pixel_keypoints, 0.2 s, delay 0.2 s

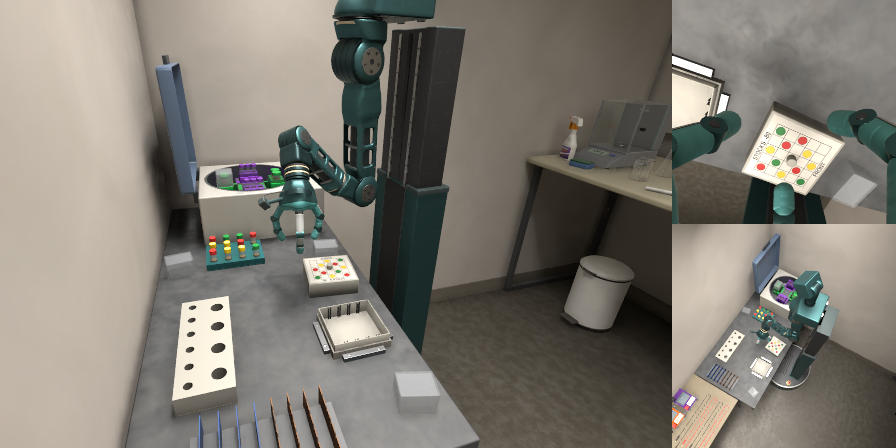R -94 39 925, -2 90 43, -15 -43 89, 77, tips 0 -47 152, 41 24 153, -40 23 152. Base. Camera 610, 3 -91 -42

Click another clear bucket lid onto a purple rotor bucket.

R495486398506573402481543401t500501500i500500499m500500500 B500500500
